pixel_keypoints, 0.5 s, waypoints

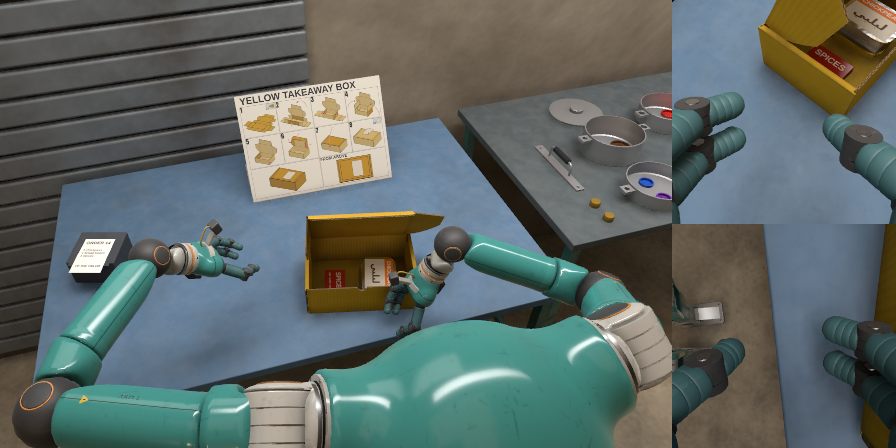R 135 211 1212, -40 73 55, -21 -66 73, 46, tips 0 -32 145, 12 31 147, -12 32 146. L -195 75 1161, 56 6 82, 69 51 -51, 46, tips 0 32 145, 12 -31 147, -12 -31 146. Base. Camera 1029, -3 -73 -68

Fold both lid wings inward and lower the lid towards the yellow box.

R621574465591645469581603471t500500500i500500500m500500500 L384563510436576508415549510t500500500i500499500m500500500 B500500500
